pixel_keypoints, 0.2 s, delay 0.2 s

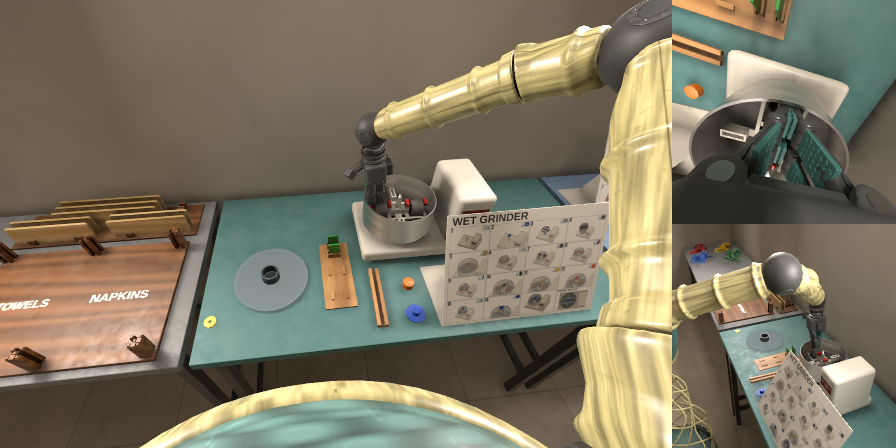R 119 -75 910, 13 67 73, -10 -72 69, 0. Base. Camera 1616, 0 -69 -72

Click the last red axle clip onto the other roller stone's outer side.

R537417508539468508538461508 B500500500
